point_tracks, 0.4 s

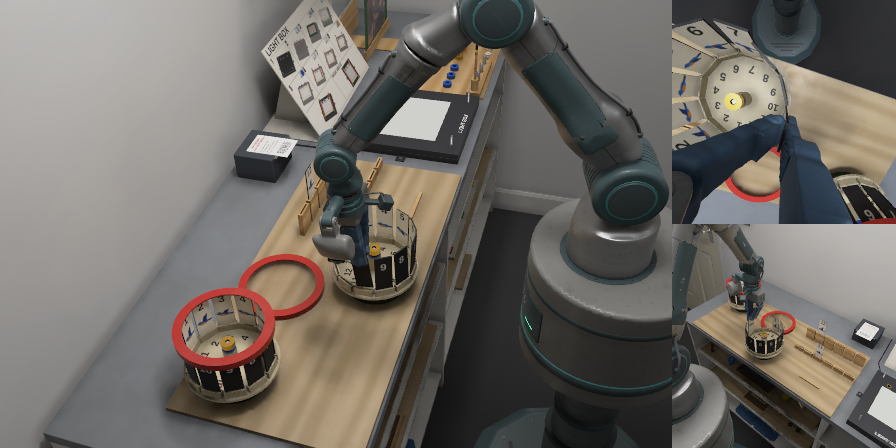R 46 66 1469, 19 75 63, -31 66 -69, 2. Base. Camera 1175, -7 -75 -65
0: (347.8, 210.2, 1.392)
1: (360.0, 252.9, 1.476)
2: (356.8, 260.5, 1.461)
base: (0.000, 0.000, 0.000)

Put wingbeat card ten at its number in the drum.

0: (346.5, 212.2, 1.393)
1: (358.2, 254.9, 1.476)
2: (355.2, 261.9, 1.463)
